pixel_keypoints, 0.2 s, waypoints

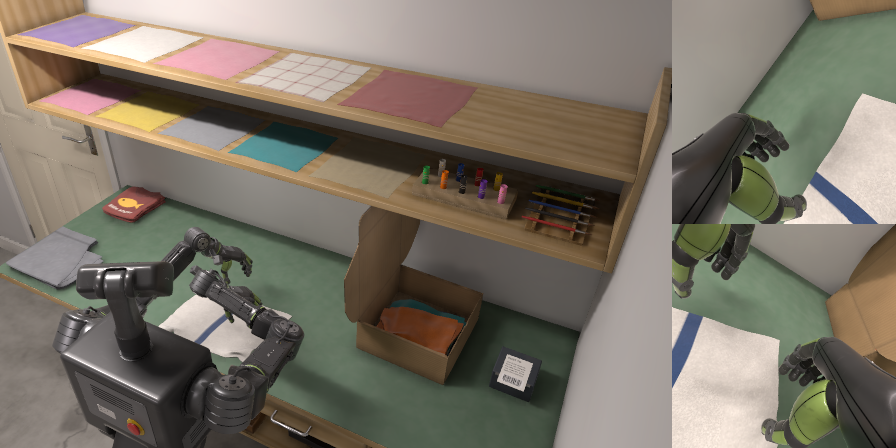R -295 281 1787, 2 81 58, 79 -37 49, 55, tips 15 12 124, 21 82 125, 4 82 125, -13 82 122, -28 85 110. L -331 177 1927, 2 81 58, -82 35 -45, 56, tips 15 -12 124, 21 -82 126, 4 -83 126, -13 -83 121, -28 -85 109. Base. Camera 1384, 0 -82 -58

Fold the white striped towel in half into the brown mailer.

R401589500394642499418623501t500500500i500500500m500500500r500500500l500500500 L397535500390584499413569501t500500500i500500500m500500500r500500500l500500500 B498507493
